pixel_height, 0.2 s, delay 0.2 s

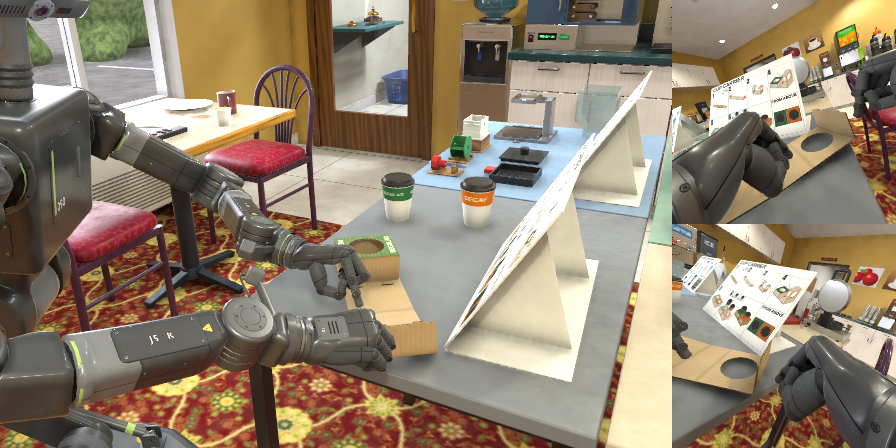R 37 512 707, 41 81 42, 89 -45 1, 0, tips 21 44 81, 18 47 124, 6 43 75, -10 40 66, -22 39 60. L 18 522 873, 51 73 -46, -80 60 6, 0, tips 21 -44 80, 18 -47 124, 6 -43 75, -10 -40 66, -23 -39 60. Base. Camera 566, -1 40 92, 100 4 0

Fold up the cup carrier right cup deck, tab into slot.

R372357041t500500500i500501501m500500500r500500500l500500500 L357302039t501500500i500500500m500500500r500500500l500501501 B500500500
